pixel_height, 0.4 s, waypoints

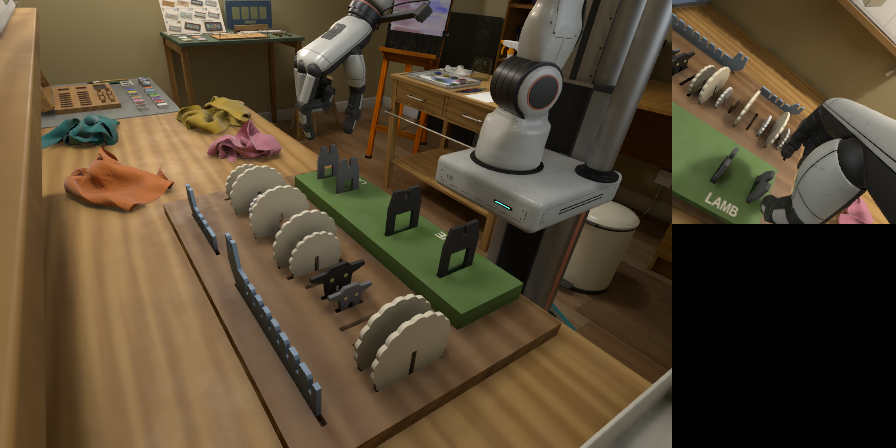R -6 252 769, -1 100 0, -85 0 -52, 39, tips 21 25 176, 21 108 178, 9 62 105, -14 57 94, -31 55 84. Camera 405, 1 52 85, 100 -3 0

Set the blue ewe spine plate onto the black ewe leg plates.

R328127152500500500504t500496501i501506501m499500506r500500499l501500500
